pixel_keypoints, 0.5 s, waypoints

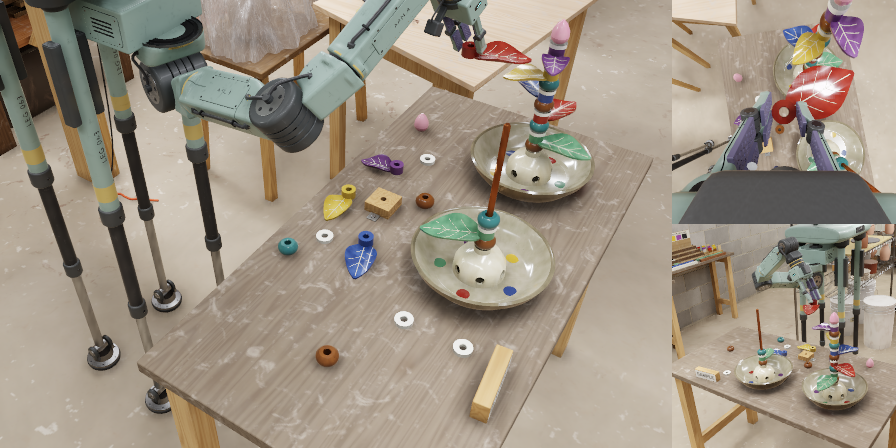R 253 -345 1313, 35 38 86, 73 46 -50, 31. Base. Camera 998, 0 -74 -67

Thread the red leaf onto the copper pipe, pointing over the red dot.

R630175417644243415658258411 B500500500
